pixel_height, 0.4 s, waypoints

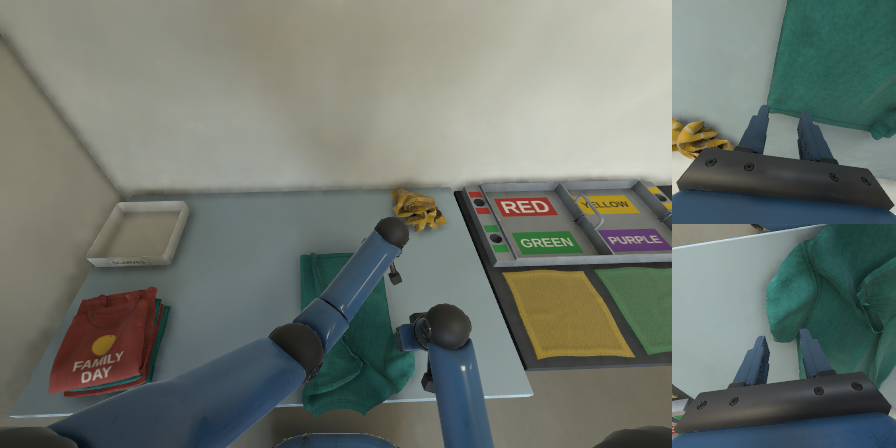R 173 732 251, -7 97 21, -99 -5 -10, 43. L 114 740 501, -4 93 37, -100 0 -10, 40. Base. Head 0 50. Camera 818, 0 77 64, 100 0 0

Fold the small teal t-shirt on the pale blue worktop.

R403349042500500495500 L373255041501500499500 B500500500 E500500
